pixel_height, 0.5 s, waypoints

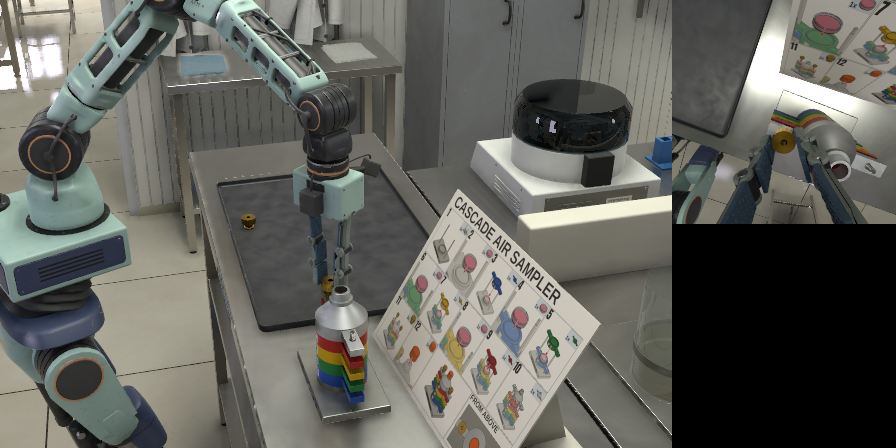R -19 739 1225, 0 100 1, 77 1 -63, 29. Base. Camera 910, -1 47 88, 100 1 0

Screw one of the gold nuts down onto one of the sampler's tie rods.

R329274169500620501490 B500500500
